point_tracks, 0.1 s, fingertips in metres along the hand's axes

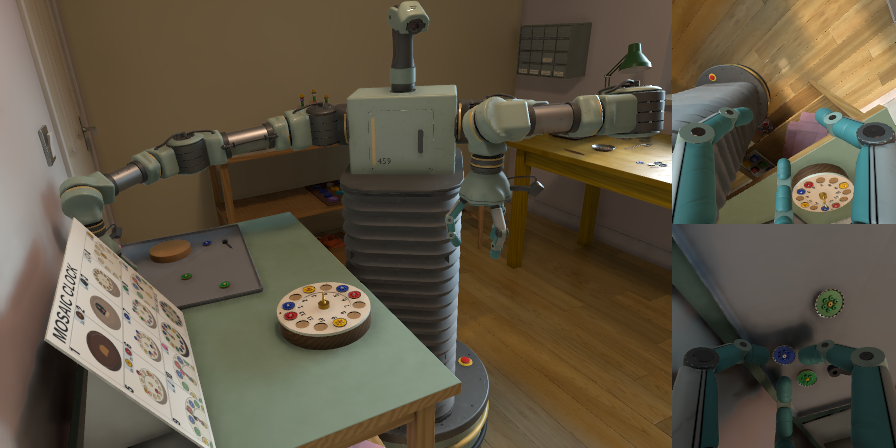R -532 161 1112, 7 92 39, 81 18 -56, 35, tips 0 -25 133, 22 13 133, -22 13 133. L 293 35 950, 6 92 39, 24 37 -90, 80, tips 0 48 147, 42 -24 147, -41 -24 146. Base. Camera 1368, -6 -92 -39
0: (94.8, 245.5, 1.065)
1: (101.9, 288.5, 1.127)
2: (114.7, 294.6, 1.096)
3 thumb: (0.000, -0.025, 0.133)
4 index: (0.022, 0.013, 0.133)
5 middle: (-0.022, 0.013, 0.133)
10: (484.6, 183.6, 0.903)
11: (494.3, 250.9, 0.905)
12: (468.7, 231.0, 0.995)
13 thumb: (0.000, 0.048, 0.147)
14 index: (0.042, -0.024, 0.147)
15 middle: (-0.041, -0.024, 0.146)
base: (0.000, 0.000, 0.000)

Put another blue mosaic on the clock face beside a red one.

0: (96.7, 252.0, 1.071)
1: (103.7, 294.4, 1.133)
2: (116.5, 300.6, 1.102)
10: (484.6, 183.6, 0.903)
11: (494.3, 250.9, 0.905)
12: (468.6, 230.9, 0.995)
13 thumb: (0.000, 0.048, 0.146)
14 index: (0.041, -0.024, 0.147)
15 middle: (-0.041, -0.023, 0.146)
